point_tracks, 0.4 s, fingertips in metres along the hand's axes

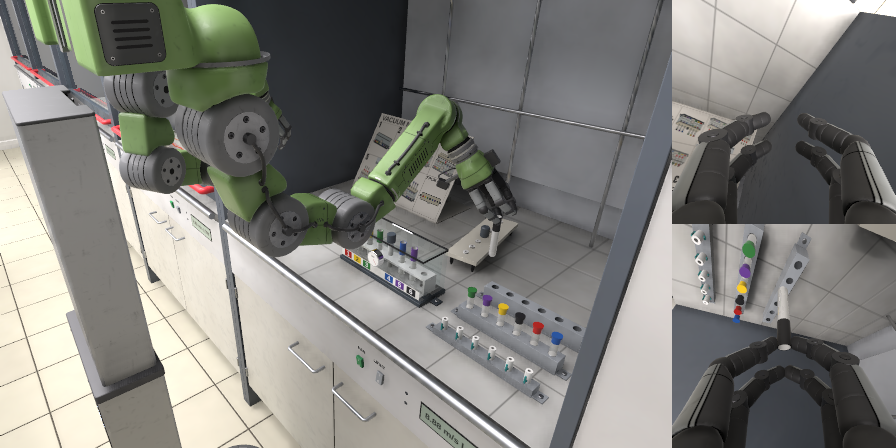R 364 -24 987, 59 80 13, 41 -43 80, 11, tips 19 -13 146, 18 14 146, -18 7 144, -18 -6 144. L -190 -262 1444, 18 63 76, -92 -17 36, 29, tips 18 22 147, 18 -23 146, -18 -22 146, -18 22 146. Base. Camera 695, -1 -89 -46
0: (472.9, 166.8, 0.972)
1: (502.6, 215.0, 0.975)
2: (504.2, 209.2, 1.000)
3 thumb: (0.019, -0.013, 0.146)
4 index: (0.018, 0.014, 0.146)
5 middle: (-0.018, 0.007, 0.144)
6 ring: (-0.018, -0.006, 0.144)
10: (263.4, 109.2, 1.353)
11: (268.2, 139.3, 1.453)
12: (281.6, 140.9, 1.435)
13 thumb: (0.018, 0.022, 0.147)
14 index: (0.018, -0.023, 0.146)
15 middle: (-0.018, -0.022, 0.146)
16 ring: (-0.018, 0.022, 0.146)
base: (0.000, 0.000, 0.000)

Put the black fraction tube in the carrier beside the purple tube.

0: (428.0, 160.2, 1.014)
1: (455.0, 207.3, 1.015)
2: (457.9, 203.9, 1.030)
3 thumb: (0.019, -0.005, 0.144)
4 index: (0.018, 0.004, 0.143)
5 middle: (-0.018, 0.004, 0.142)
6 ring: (-0.018, -0.003, 0.142)
10: (263.3, 109.2, 1.353)
11: (268.1, 139.3, 1.453)
12: (281.7, 140.9, 1.435)
